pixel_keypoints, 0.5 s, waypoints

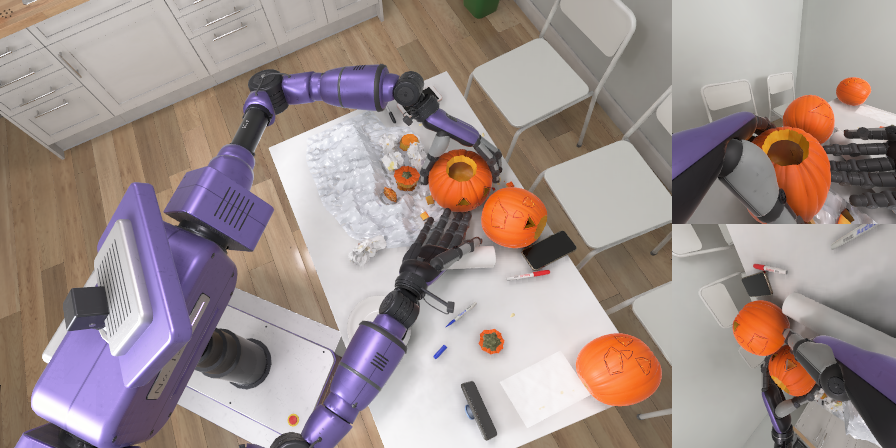R 337 -44 1369, 23 -97 -10, 49 3 87, 31, tips 97 182 130, 42 223 196, 7 255 192, -26 227 195, -68 210 155. L 394 -144 1537, 10 86 51, -98 1 18, 168, tips 22 19 213, 37 -202 205, 6 -200 208, -22 -194 207, -48 -187 176. Camera 1489, -17 -39 -91

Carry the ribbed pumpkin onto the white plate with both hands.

R603530495612471494615472488t500500500i500499501m499495505r502492504l500500500 L620381495590434497649432496t503470506i501519507m500510502r501501500l499495497
